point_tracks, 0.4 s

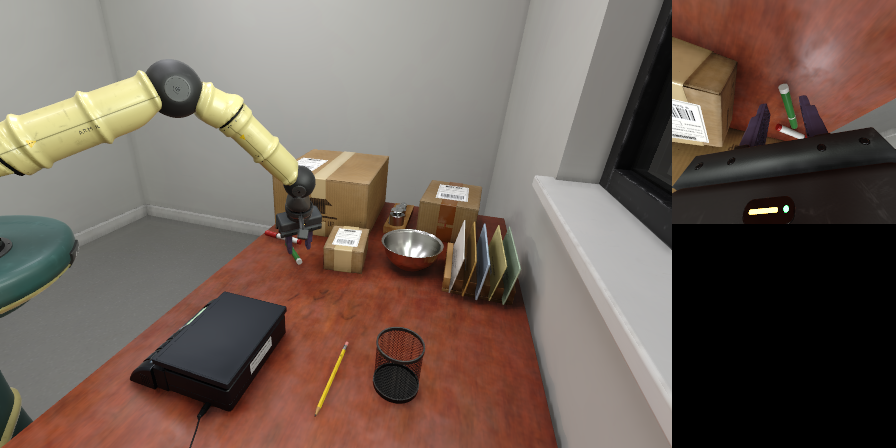R -104 63 966, -8 72 69, -91 22 -34, 42. Camera 527, 2 -91 -42
0: (298.1, 213.6, 0.884)
1: (308.3, 242.8, 0.977)
2: (287.2, 248.3, 0.955)

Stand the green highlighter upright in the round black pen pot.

0: (297.8, 217.1, 0.890)
1: (306.3, 246.2, 0.981)
2: (288.7, 250.9, 0.964)
